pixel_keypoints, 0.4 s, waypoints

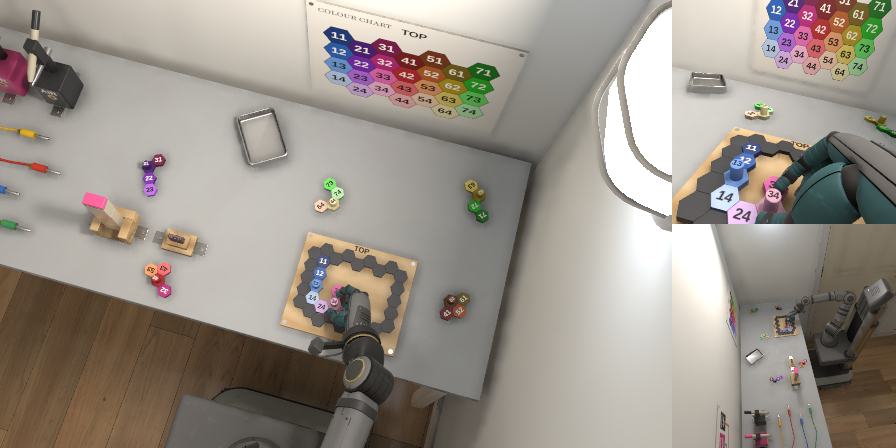R 0 143 1334, -48 -3 88, 46 -86 23, 13, tips 13 21 104, 13 57 105, 5 36 63. Base. Camera 2144, 0 -30 -95

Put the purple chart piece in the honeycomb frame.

R526613477487616478496587479t500498500i500502500m499500500 B500500500
